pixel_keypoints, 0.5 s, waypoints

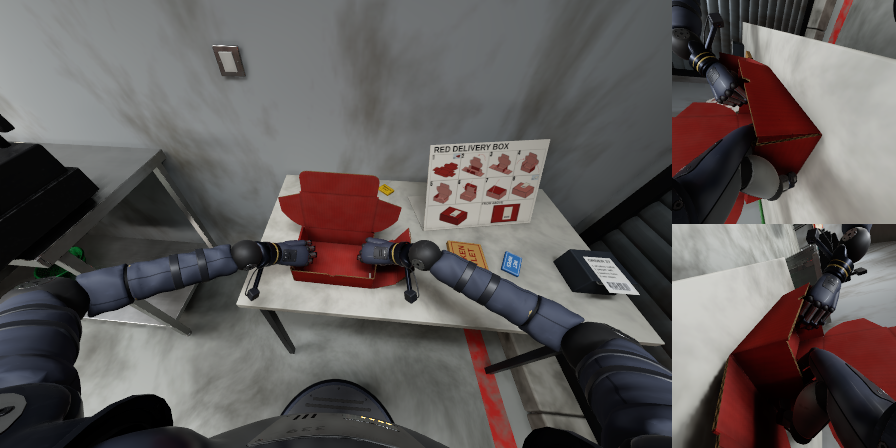R 108 110 726, 1 16 99, -99 -11 3, 0, tips 13 34 108, 20 48 107, 6 46 60, -10 43 56, -22 42 51. L -116 103 736, -1 1 100, -99 -11 -1, 19, tips 17 -34 125, 21 -68 124, 4 -68 124, -13 -65 121, -27 -68 110. Base. Camera 646, 0 -66 -75

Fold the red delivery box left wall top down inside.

R538549511535551509529550509t504511494i501497498m500499502r500500500l500500500 L455547502460543502468544500t500486494i500505499m500504499r500503500l500502500 B500500500
